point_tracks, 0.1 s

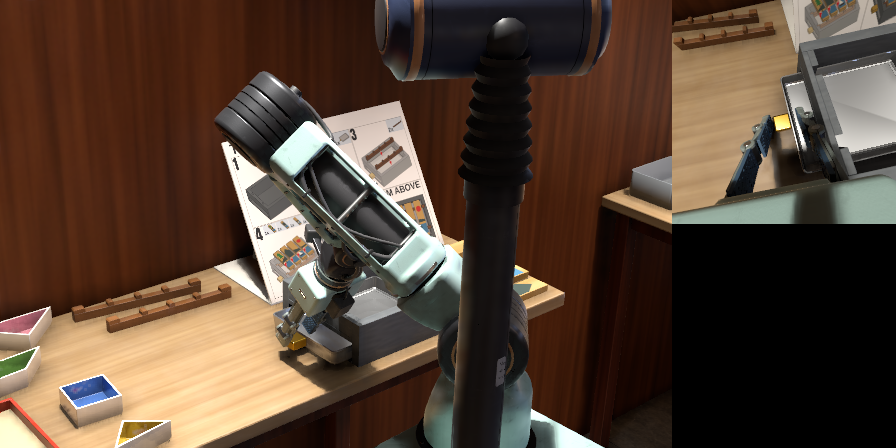R -61 170 1827, -31 53 79, 78 -33 54, 42. Base. Camera 943, 1 -91 -40
0: (319.9, 291.4, 1.733)
1: (282.5, 334.5, 1.810)
2: (312.6, 319.9, 1.844)
base: (0.000, 0.000, 0.000)

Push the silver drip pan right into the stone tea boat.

0: (317.3, 281.9, 1.722)
1: (289.1, 321.0, 1.810)
2: (299.8, 316.0, 1.822)
